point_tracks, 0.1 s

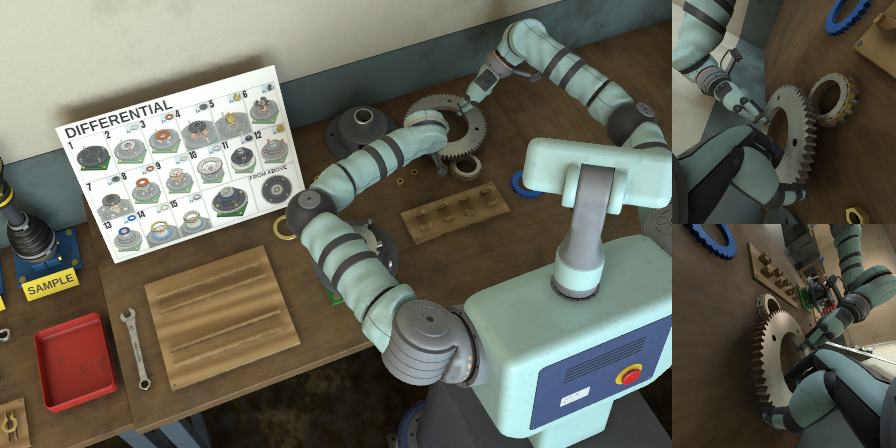R 296 -269 1503, -27 29 92, -66 64 -39, 19, tips 13 16 104, 13 60 105, 5 37 53. L 199 -178 1449, -26 29 92, -66 64 -38, 20, tips 13 -16 104, 14 -59 105, 6 -37 53. Base. Camera 1180, -1 -52 -85
0: (488.7, 80.5, 1.393)
1: (468.5, 101.3, 1.511)
2: (458.5, 111.0, 1.495)
3: (0.013, 0.016, 0.104)
4: (0.013, 0.060, 0.105)
5: (0.005, 0.037, 0.053)
10: (447.3, 119.2, 1.338)
11: (419.3, 148.0, 1.441)
12: (430.3, 137.3, 1.457)
13: (0.013, -0.016, 0.104)
14: (0.014, -0.059, 0.105)
15: (0.006, -0.037, 0.053)
base: (0.000, 0.000, 0.000)

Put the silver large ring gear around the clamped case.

0: (489.8, 79.8, 1.386)
1: (467.0, 102.0, 1.502)
2: (460.9, 108.0, 1.492)
3: (0.019, 0.061, 0.082)
4: (0.020, 0.018, 0.082)
10: (448.6, 118.5, 1.333)
11: (422.1, 144.5, 1.440)
12: (429.0, 137.8, 1.449)
13: (0.018, -0.060, 0.082)
14: (0.020, -0.019, 0.081)
15: (0.006, -0.038, 0.053)
